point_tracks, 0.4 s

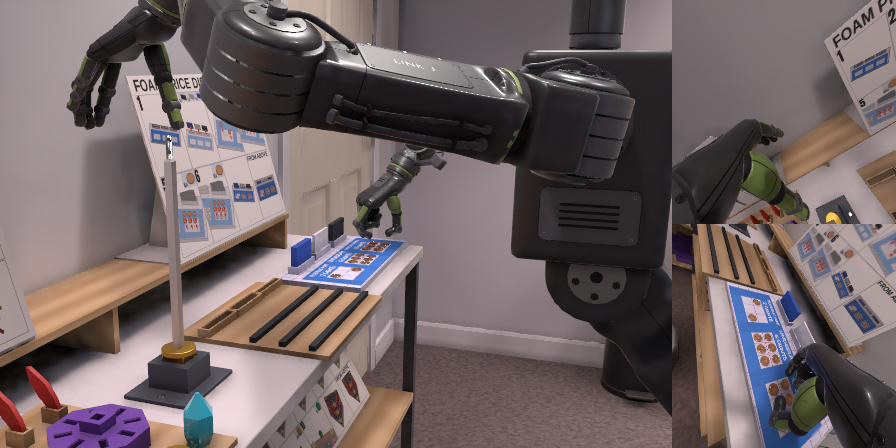R 88 31 1472, 0 97 23, -90 10 -42, 18, tips 17 24 107, 17 69 108, 6 43 71, -10 40 62, -22 40 57. L -252 -132 884, 0 98 22, 95 7 -30, 96, tips 15 12 123, 21 -106 124, 4 -106 125, -13 -107 122, -28 -104 102. Base. Camera 395, 1 -97 -22
0: (378.0, 181.3, 1.445)
1: (385.0, 237.1, 1.480)
2: (369.1, 239.0, 1.464)
3: (0.017, 0.024, 0.107)
4: (0.017, 0.069, 0.108)
5: (0.006, 0.043, 0.071)
6: (-0.010, 0.040, 0.062)
7: (-0.022, 0.040, 0.057)
10: (127.8, 18.6, 0.858)
11: (174.6, 119.3, 0.867)
12: (94.6, 116.9, 0.902)
13: (0.015, 0.012, 0.123)
14: (0.021, -0.106, 0.124)
15: (0.004, -0.106, 0.125)
16: (-0.013, -0.107, 0.122)
17: (-0.028, -0.104, 0.102)
base: (0.000, 0.000, 0.000)

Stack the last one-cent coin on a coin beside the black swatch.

0: (398.9, 151.8, 1.408)
1: (405.7, 209.7, 1.443)
2: (389.5, 211.4, 1.427)
4: (0.017, 0.070, 0.108)
5: (0.006, 0.044, 0.074)
6: (-0.010, 0.040, 0.066)
7: (-0.021, 0.039, 0.060)
10: (127.7, 18.5, 0.857)
11: (174.5, 119.3, 0.866)
12: (94.5, 116.8, 0.902)
